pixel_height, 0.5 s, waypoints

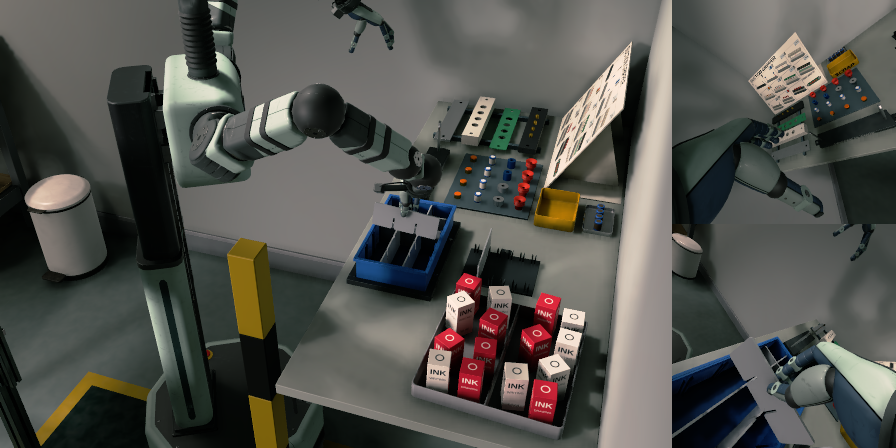R 120 936 1349, -12 99 7, 6 -6 100, 0, tips 14 33 104, 17 45 106, 3 42 105, -10 39 102. L 64 731 1779, 0 100 0, -99 0 -16, 81, tips 13 10 103, 18 -89 104, 3 -89 105, -11 -90 102. Base. Camera 1076, -2 58 81, 100 3 0

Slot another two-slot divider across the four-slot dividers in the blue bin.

R403214127501504499500t498518492i499487494m500498499r500498499 L370046345 B500500500
